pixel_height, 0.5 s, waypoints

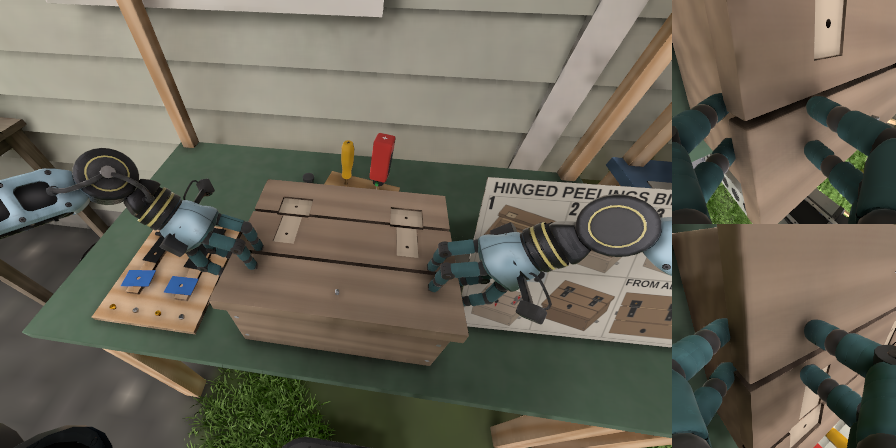R 169 417 238, -65 75 10, -75 -66 8, 46, tips 19 -41 131, 19 21 128, -19 20 128, -19 -44 132. L -152 417 282, 68 73 -8, 73 -68 -11, 50, tips 19 23 128, 19 -44 132, -19 -41 131, -19 23 129. Base. Head 8 49. Camera 580, 0 76 65, 100 0 0

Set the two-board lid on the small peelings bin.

R442280165500500499478t500513499i500488499m500490500r500517499 L245257164501500501486t500500500i500513499m500508499r500500500 B500500500
